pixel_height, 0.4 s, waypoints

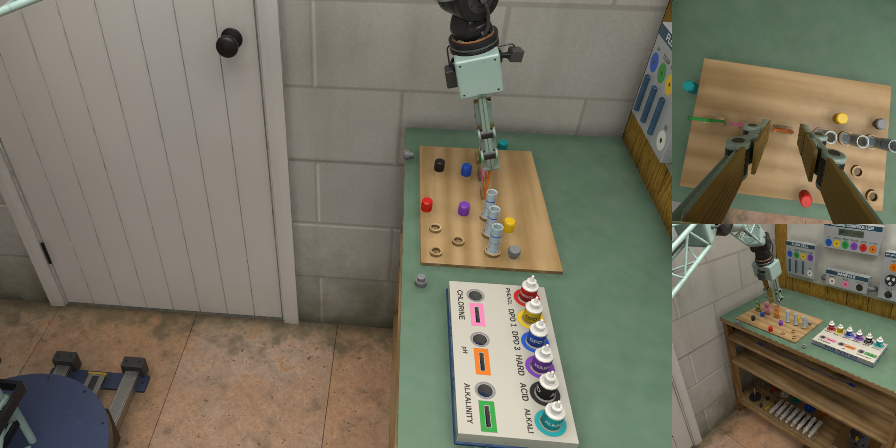R 317 701 1075, 26 97 -3, -10 0 -100, 44. Camera 821, 0 64 77, 100 0 0

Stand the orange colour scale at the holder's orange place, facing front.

R486165085500501500500
